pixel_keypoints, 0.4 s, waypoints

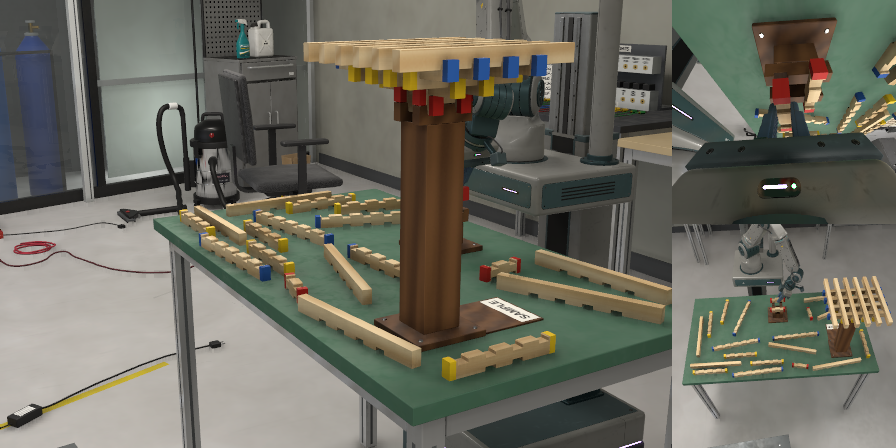R 248 -78 1745, -25 73 63, -86 14 -50, 17. Base. Camera 1293, -1 -97 -26

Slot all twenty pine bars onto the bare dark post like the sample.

R634385504618450502610451507 B500500500
